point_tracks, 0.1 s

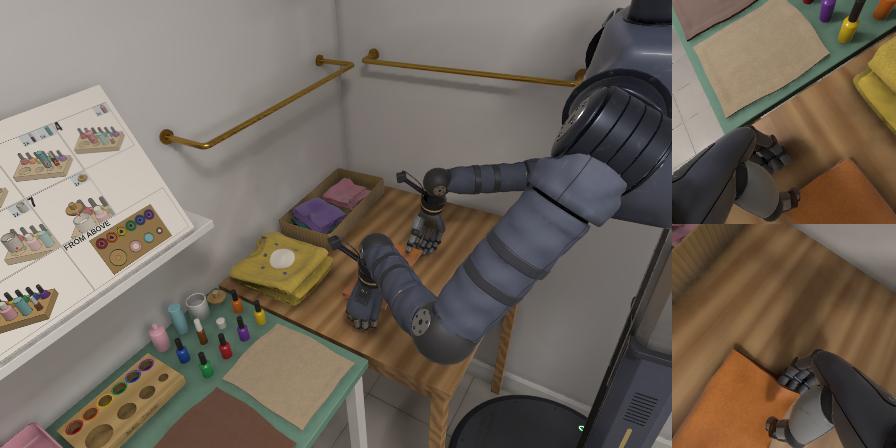R 213 68 1305, -39 90 18, 45 2 89, 43, tips 15 18 125, 21 76 125, 4 76 125, -13 76 121, -28 77 110. L 70 200 1136, 24 31 92, 46 -87 17, 31, tips 15 -24 124, 21 -70 125, 4 -70 125, -12 -69 122, -28 -72 110. Base. Camera 858, -8 -81 -58
0: (430.0, 208.1, 1.284)
1: (408.0, 247.5, 1.277)
2: (414.9, 247.0, 1.333)
3: (0.015, 0.018, 0.125)
4: (0.021, 0.076, 0.125)
5: (0.004, 0.076, 0.125)
6: (-0.013, 0.076, 0.121)
7: (-0.028, 0.077, 0.110)
10: (353.9, 297.4, 1.026)
11: (368.6, 296.1, 1.141)
12: (359.3, 314.9, 1.132)
13: (0.015, -0.024, 0.124)
14: (0.021, -0.070, 0.125)
15: (0.004, -0.070, 0.125)
16: (-0.012, -0.069, 0.122)
17: (-0.028, -0.072, 0.110)
base: (0.000, 0.000, 0.000)

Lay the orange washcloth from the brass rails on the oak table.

0: (432.2, 205.7, 1.293)
1: (410.3, 244.8, 1.286)
2: (417.2, 244.5, 1.342)
5: (0.003, 0.078, 0.126)
7: (-0.028, 0.078, 0.110)
10: (350.6, 301.4, 1.016)
11: (365.7, 299.6, 1.131)
12: (356.3, 318.6, 1.122)
14: (0.021, -0.069, 0.125)
17: (-0.028, -0.071, 0.109)
base: (0.000, 0.000, 0.001)
